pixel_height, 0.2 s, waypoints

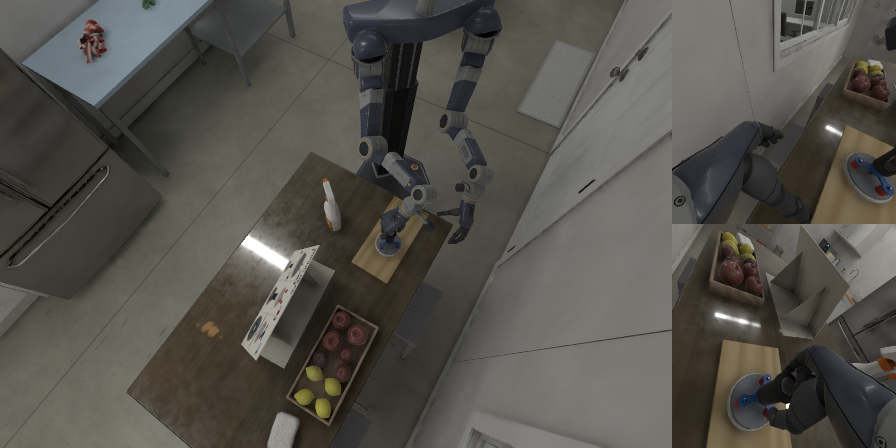R 137 1291 507, 0 100 1, -91 0 -42, 33, tips 15 14 124, 15 80 125, 6 44 70, -10 40 63, -21 40 56. L 347 1292 528, -61 79 -8, -30 -14 94, 96, tips 15 12 123, 21 -106 124, 4 -106 125, -13 -107 122, -28 -104 102. Base. Camera 1425, -5 92 39, 100 6 0

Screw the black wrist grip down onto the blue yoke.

R390233135500452500499t500500500i500500500m501500503r500500502l500500502 L444227133t500500500i500500500m500500500r500500500 B500500500
